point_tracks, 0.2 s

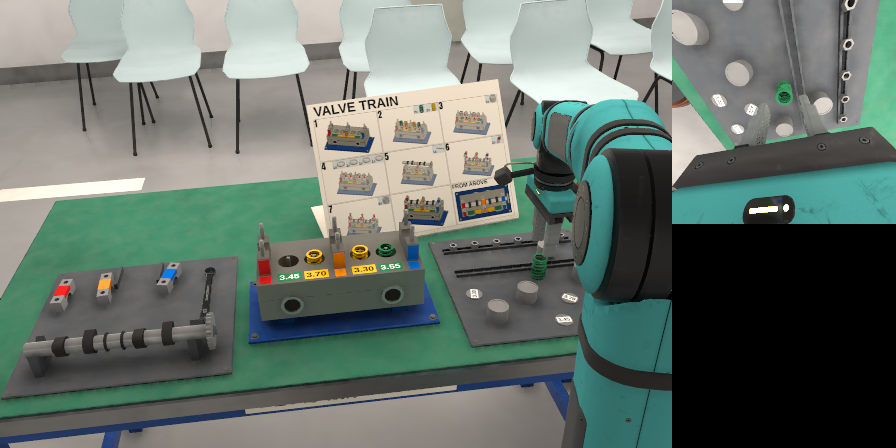R 374 33 1116, 5 85 53, -10 -52 85, 42. Camera 1500, -5 -85 -53
0: (551.1, 182.7, 1.052)
1: (548.7, 250.8, 1.089)
2: (535.5, 232.0, 1.142)

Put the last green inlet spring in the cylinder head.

0: (549.8, 187.7, 1.058)
1: (547.5, 255.3, 1.095)
2: (534.4, 236.4, 1.148)
